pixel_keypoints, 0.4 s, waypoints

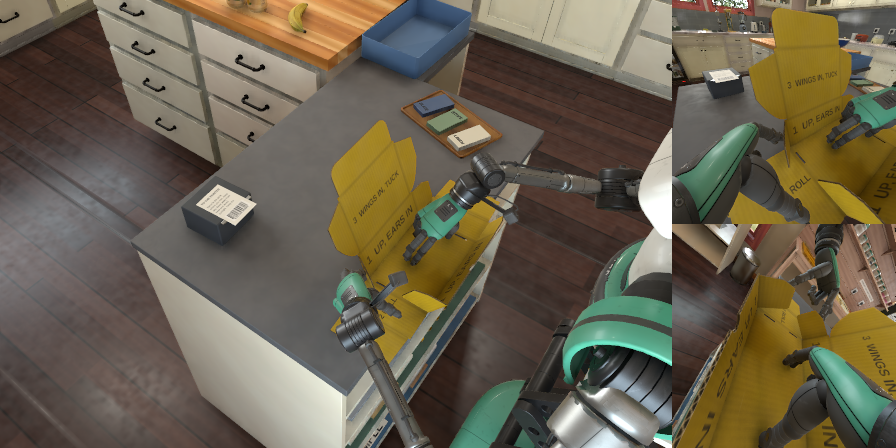R 212 52 1266, -13 54 83, -80 44 -41, 96, tips 15 -12 122, 23 102 125, 6 106 125, -10 40 66, -21 39 59. L 83 140 1129, 50 21 84, 61 61 -51, 96, tips 15 12 123, 22 -103 125, 7 -106 125, -10 -40 66, -22 -39 60. Base. Camera 1871, 0 -65 -76

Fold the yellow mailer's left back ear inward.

R607495508608521506575554510t502505501i502489503m500500500r500500500l499500500 L527566527573611521540553523t500500500i502496499r500500500l501500499 B500500500
